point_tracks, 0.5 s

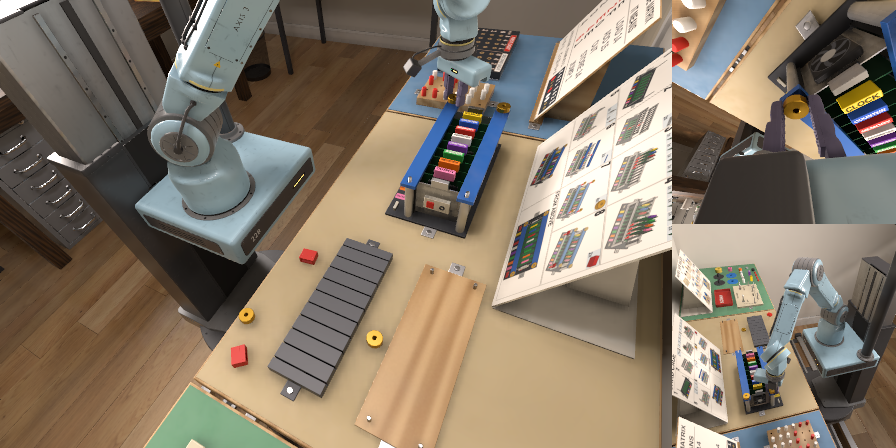R 242 -275 797, 12 64 76, 52 61 -60, 24. Base. Camera 567, -11 -64 -76
0: (456.2, 35.3, 0.706)
1: (442.1, 88.8, 0.810)
2: (456.8, 97.3, 0.784)
base: (0.000, 0.000, 0.000)

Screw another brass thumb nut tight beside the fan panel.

0: (463.8, 33.9, 0.704)
1: (457.8, 89.8, 0.800)
2: (453.9, 94.5, 0.790)
